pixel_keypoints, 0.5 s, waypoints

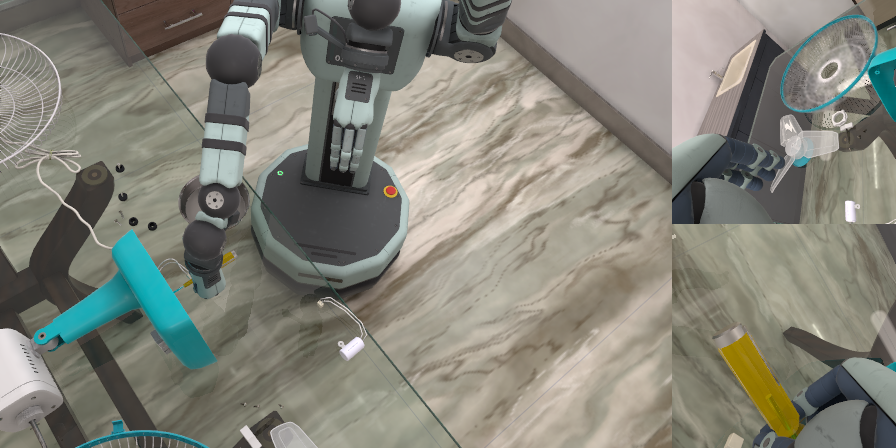R -267 98 1166, -56 -3 83, 39 87 30, 0, tips 15 33 103, 15 40 103, 5 39 51, -9 36 47. L 9 -130 904, -10 50 86, 13 -85 51, 81, tips 13 10 103, 18 -89 104, 3 -89 105, -11 -90 102. Camera 1133, 11 -50 -86

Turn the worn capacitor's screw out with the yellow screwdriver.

R396609519359566495362577501t502528485i504480487m500499502r500500500 L515289500
